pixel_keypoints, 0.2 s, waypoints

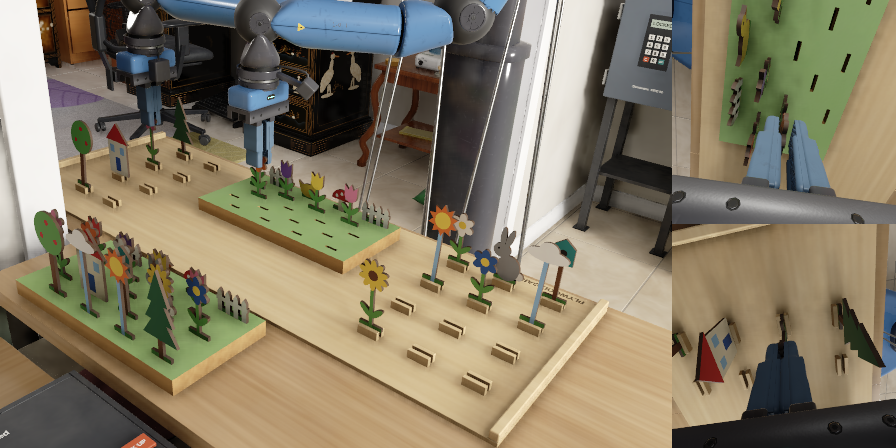R -343 -196 1254, -5 89 45, 62 -32 71, 3. L -128 -111 1126, -5 89 45, -58 34 -74, 12. Base. Camera 516, 5 -89 -45

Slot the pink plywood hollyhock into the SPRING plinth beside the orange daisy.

R309230494311330496318327492 L423276492 B500500500
